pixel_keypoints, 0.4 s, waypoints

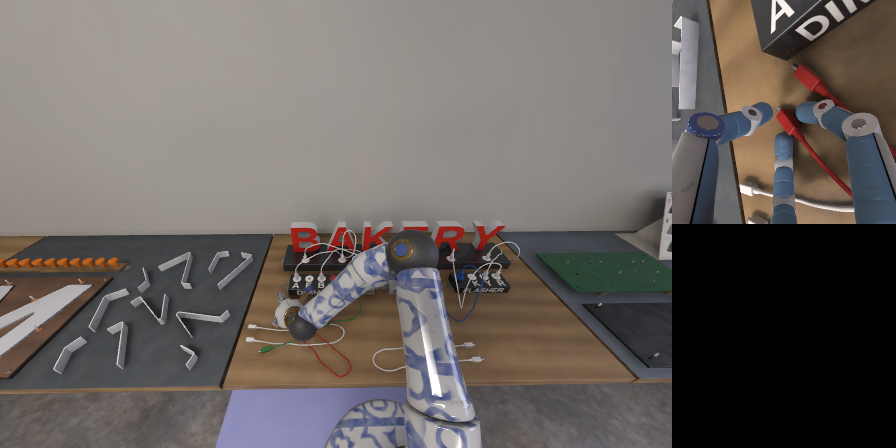R -184 294 787, -40 16 90, 35 94 -1, 25, tips 0 -20 147, 18 11 147, -18 10 146. Base. Camera 715, 0 -82 -58

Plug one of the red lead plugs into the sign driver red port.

R455633503445617502448630502t500506499i496498500m504498500 B500500500
